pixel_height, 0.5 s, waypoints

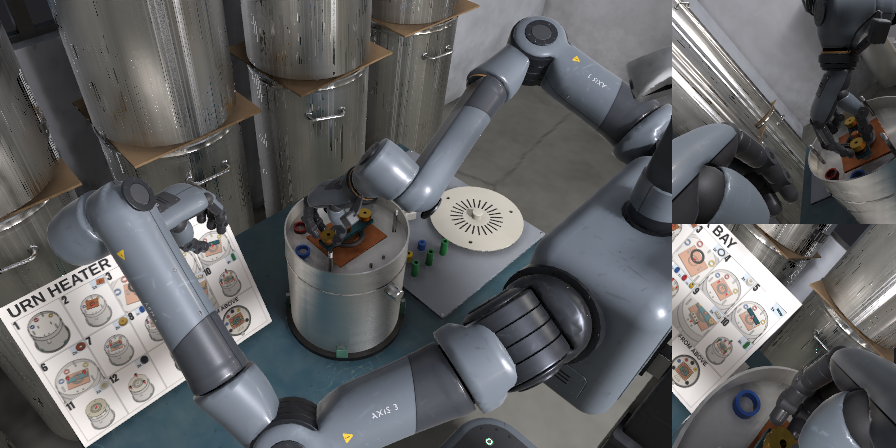R -15 725 704, 1 100 0, -80 1 60, 23, tips 16 26 124, 25 66 125, 6 64 124, -14 43 56. L -196 618 598, 18 94 30, -49 35 -80, 20, tips 17 -29 123, 25 -65 125, 6 -65 124, -14 -66 121. Base. Camera 991, 0 70 71, 100 0 0

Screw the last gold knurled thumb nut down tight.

R326234266499391501506t501498500i500503500m500505500r500499505 L208234373500500500501t500501500i500500500m500500500r500500500 B500500500
